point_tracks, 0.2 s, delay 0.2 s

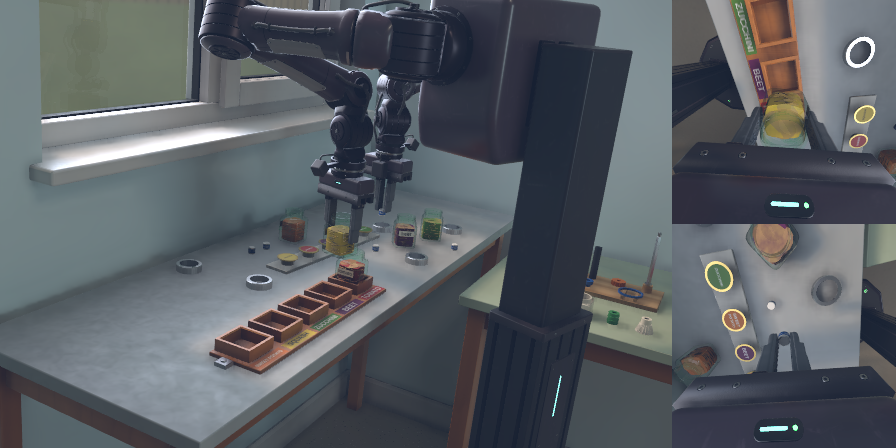R 113 -43 1798, -9 95 30, 78 25 -57, 15. L 11 17 1506, -9 95 29, -71 -27 65, 56. Base. Camera 1421, 9 -95 -29
0: (387.9, 156.1, 1.762)
1: (376.3, 203.3, 1.808)
2: (388.2, 206.8, 1.788)
10: (346.1, 173.6, 1.471)
11: (327.2, 226.5, 1.531)
12: (354.1, 237.0, 1.481)
base: (0.000, 0.000, 0.000)

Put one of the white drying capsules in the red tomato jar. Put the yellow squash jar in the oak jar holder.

0: (375.9, 166.4, 1.653)
1: (364.2, 216.7, 1.696)
2: (375.7, 219.9, 1.680)
10: (317.5, 196.7, 1.391)
11: (299.0, 252.9, 1.444)
12: (325.4, 262.3, 1.408)
